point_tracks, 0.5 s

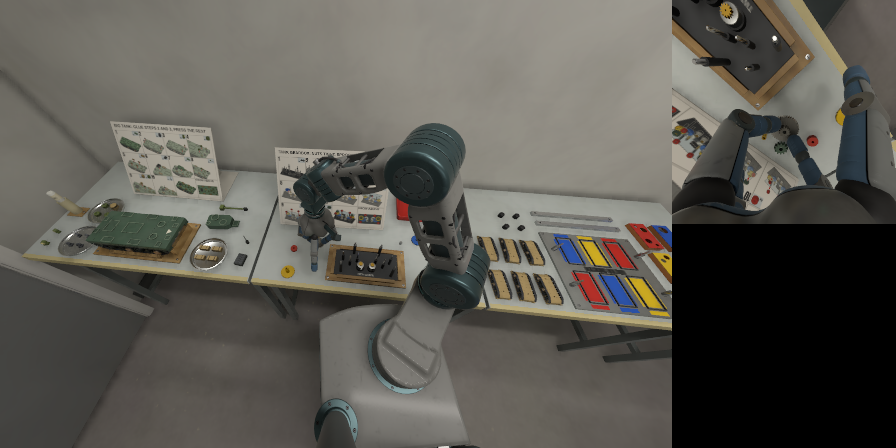R -61 55 770, 0 57 82, -100 -6 4, 19, tips 0 -18 157, 103 0 154, 0 19 157, -102 0 154. Base. Camera 758, 0 -58 -82
0: (314.9, 218.5, 0.671)
1: (323.0, 239.4, 0.769)
2: (311.7, 238.6, 0.771)
3: (0.000, -0.018, 0.157)
4: (0.103, 0.000, 0.154)
5: (0.000, 0.019, 0.157)
6: (-0.102, 0.000, 0.154)
base: (0.000, 0.000, 0.000)

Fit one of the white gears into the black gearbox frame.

0: (353.0, 223.7, 0.638)
1: (354.0, 246.4, 0.732)
2: (347.6, 243.1, 0.739)
3: (0.000, -0.011, 0.154)
4: (0.099, 0.000, 0.155)
5: (0.000, 0.007, 0.151)
6: (-0.097, 0.000, 0.156)
